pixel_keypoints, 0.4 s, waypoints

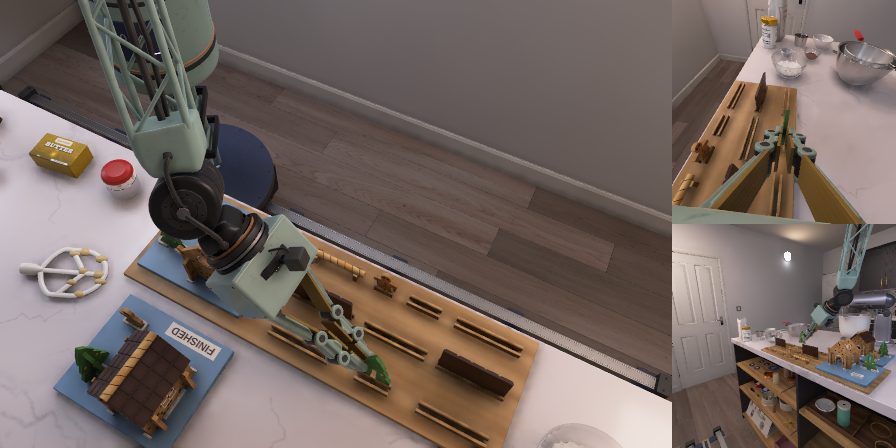R 27 194 823, 62 67 40, -49 73 -48, 7. Base. Camera 892, 0 -55 -84

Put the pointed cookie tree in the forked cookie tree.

R422494507468591486451608489 B500500500
